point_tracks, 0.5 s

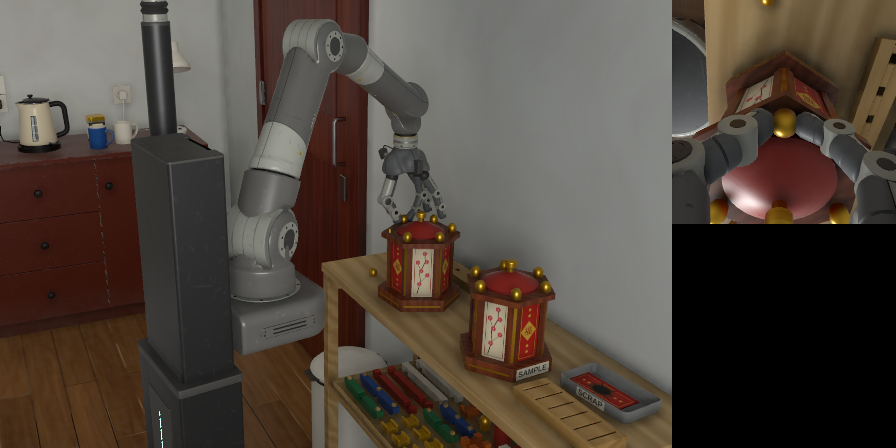R 169 -24 1991, 0 94 33, 87 -17 46, 14, tips 0 -19 175, 30 95 176, 0 18 177, -30 95 176. Base. Camera 826, 0 -94 -33
0: (403.9, 166.8, 1.951)
1: (397.0, 214.3, 1.983)
2: (408.3, 212.2, 1.998)
3: (0.000, -0.019, 0.175)
4: (0.030, 0.095, 0.176)
5: (0.000, 0.018, 0.177)
6: (-0.030, 0.095, 0.176)
base: (0.000, 0.000, 0.000)

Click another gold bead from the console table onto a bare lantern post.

0: (404.0, 165.0, 1.950)
1: (399.3, 212.3, 1.984)
2: (406.0, 211.0, 1.994)
3: (0.000, 0.000, 0.167)
4: (0.030, 0.093, 0.177)
5: (0.000, -0.012, 0.164)
6: (-0.030, 0.094, 0.176)
base: (0.000, 0.000, -0.001)
